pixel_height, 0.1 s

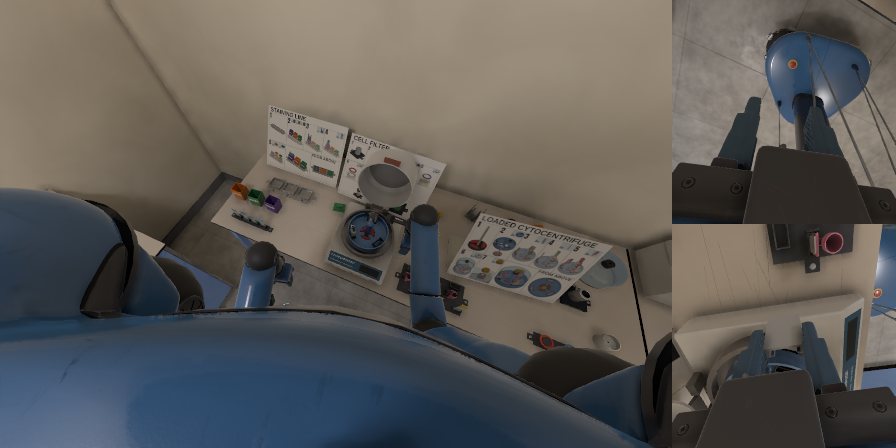R 257 785 321, 1 100 -1, -37 0 -93, 34. L -176 734 182, 0 100 0, 99 0 -14, 44. Base. Camera 955, 0 88 47, 100 0 0

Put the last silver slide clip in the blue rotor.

R393240177500528501494 L281279221 B500500500
